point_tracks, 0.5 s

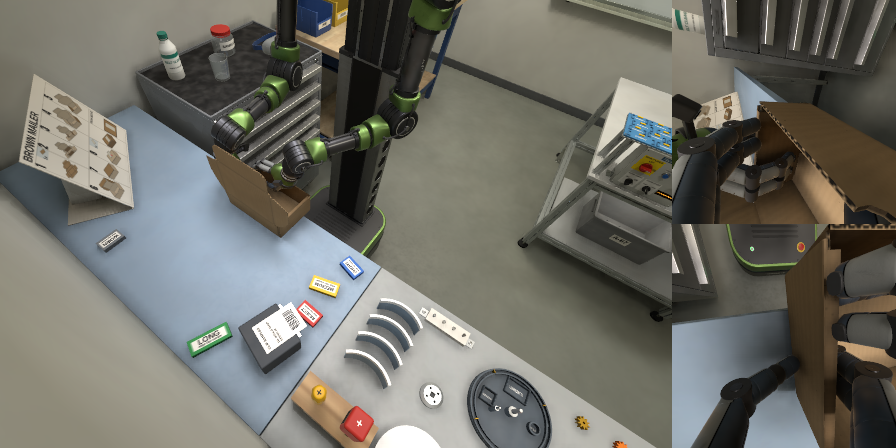R -341 -140 1083, 11 67 73, 79 39 -48, 8, tips 0 7 141, 12 32 147, -12 32 146. L -263 -166 1075, -79 -9 60, 37 72 59, 41, tips 0 26 145, 12 -32 148, -12 -31 147. Base. Camera 1711, 7 -57 -82
0: (225.9, 155.1, 0.995)
1: (236.0, 182.2, 1.089)
2: (241.0, 184.7, 1.076)
3: (0.000, 0.007, 0.141)
4: (0.012, 0.032, 0.147)
5: (-0.012, 0.032, 0.146)
10: (283.6, 175.4, 1.002)
11: (264.4, 182.4, 1.093)
12: (255.4, 168.4, 1.057)
13: (0.000, 0.026, 0.145)
14: (0.012, -0.032, 0.148)
15: (-0.012, -0.031, 0.147)
base: (0.000, 0.000, 0.000)

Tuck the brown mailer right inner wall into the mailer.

0: (224.9, 155.3, 0.995)
1: (235.3, 182.4, 1.089)
2: (240.1, 184.9, 1.077)
3: (0.000, 0.008, 0.141)
4: (0.012, 0.032, 0.148)
10: (282.5, 169.9, 0.978)
11: (263.4, 178.1, 1.070)
12: (253.9, 163.7, 1.034)
13: (0.000, 0.038, 0.145)
14: (0.012, -0.019, 0.143)
15: (-0.012, -0.023, 0.144)
